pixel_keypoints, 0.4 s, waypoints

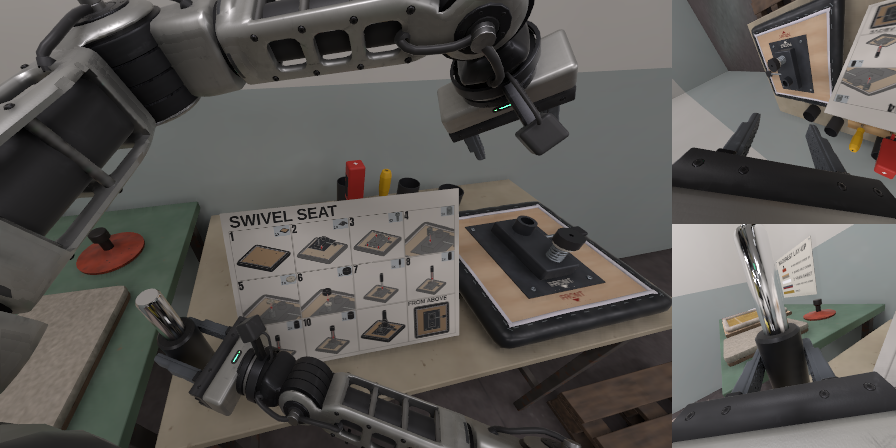R -236 179 399, -95 -19 25, 31 -61 73, 49. L 230 -111 344, 62 26 75, -79 19 58, 64. Base. Head 18 40. Camera 1266, 0 -76 -65

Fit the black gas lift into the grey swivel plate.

R432673319339659371370598346 L659283496638390497714354497 B500500500
